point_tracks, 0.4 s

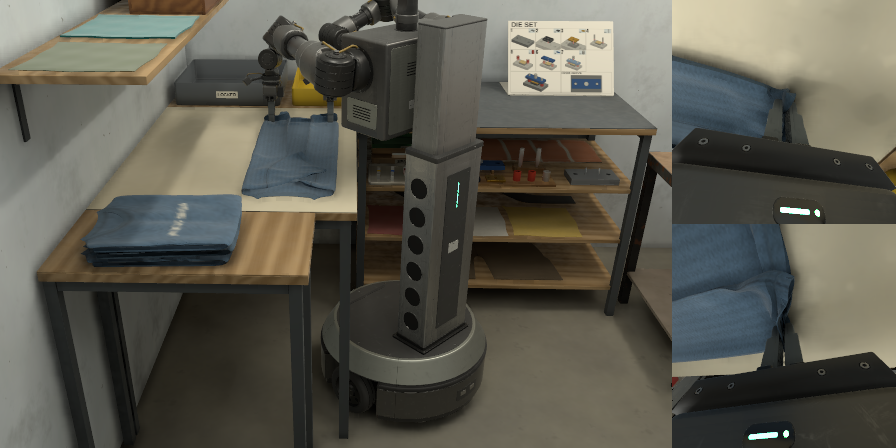R -19 -375 2482, 0 95 32, 2 -32 95, 5. L -228 -377 2485, -1 95 33, 2 -33 94, 7. Base. Camera 803, 0 -89 -45
0: (329.4, 83.6, 2.443)
1: (329.4, 118.3, 2.470)
2: (329.6, 117.0, 2.494)
10: (270.0, 83.2, 2.446)
11: (271.3, 116.6, 2.498)
12: (270.5, 117.9, 2.473)
base: (0.000, 0.000, 0.000)

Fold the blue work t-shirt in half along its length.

0: (329.1, 79.3, 2.430)
1: (329.2, 114.1, 2.461)
2: (329.4, 113.0, 2.480)
10: (269.3, 78.8, 2.432)
11: (270.8, 112.3, 2.486)
12: (270.0, 113.7, 2.461)
